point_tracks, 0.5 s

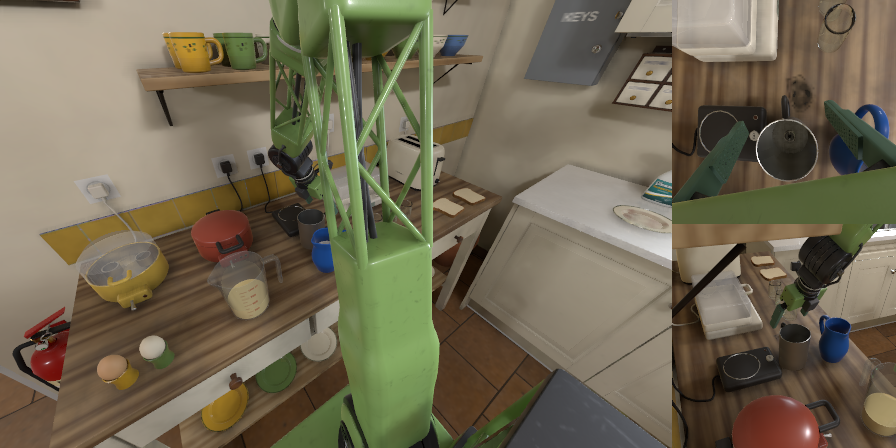R -50 -63 822, 27 52 81, 77 39 -51, 104. Camera 591, 0 -79 -61
0: (307.2, 181.0, 0.725)
1: (307.1, 198.1, 0.853)
2: (334.3, 211.2, 0.790)

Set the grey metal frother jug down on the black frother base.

0: (302.8, 182.2, 0.718)
1: (303.3, 199.4, 0.847)
2: (330.4, 212.7, 0.784)
